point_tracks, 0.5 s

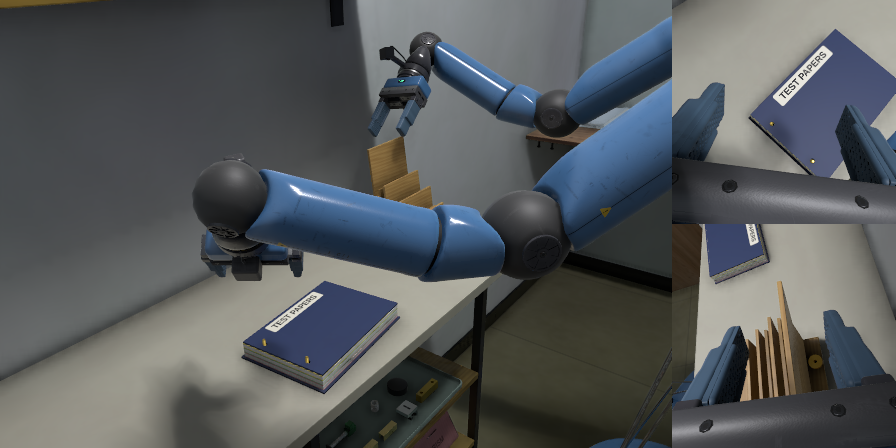R 110 -201 1183, -41 85 -33, -74 -10 67, 64. L -106 57 774, 0 37 93, 100 0 0, 94. Base. Camera 1336, -5 -91 -41
0: (408.2, 83.7, 1.223)
1: (403.4, 127.1, 1.155)
2: (371.5, 127.7, 1.211)
10: (245.0, 233.1, 0.663)
11: (299.7, 264.1, 0.774)
12: (217.0, 264.1, 0.775)
base: (0.000, 0.000, 0.000)

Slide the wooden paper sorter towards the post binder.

0: (410.7, 97.5, 1.235)
1: (400.2, 134.3, 1.156)
2: (371.4, 134.6, 1.207)
10: (245.0, 233.1, 0.663)
11: (299.7, 264.0, 0.774)
12: (217.1, 264.1, 0.775)
